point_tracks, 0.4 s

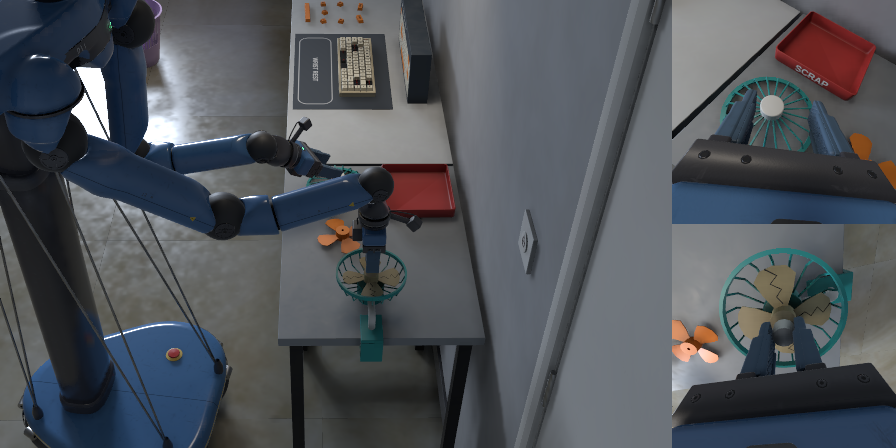R 81 85 1948, -1 74 67, 0 67 -74, 25. L -15 -149 2251, 74 16 66, 45 60 -66, 62. Camera 2251, 1 -74 -67
0: (373.1, 221.3, 1.868)
1: (370.9, 254.4, 1.965)
2: (371.6, 268.5, 1.932)
10: (293.5, 155.2, 2.173)
11: (336.6, 174.2, 2.224)
12: (322.2, 156.4, 2.279)

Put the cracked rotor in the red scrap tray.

0: (353.7, 227.5, 1.824)
1: (365.3, 266.4, 1.905)
2: (364.6, 272.8, 1.889)
10: (296.3, 167.6, 2.115)
11: (340.3, 192.6, 2.151)
12: (331.7, 172.3, 2.209)
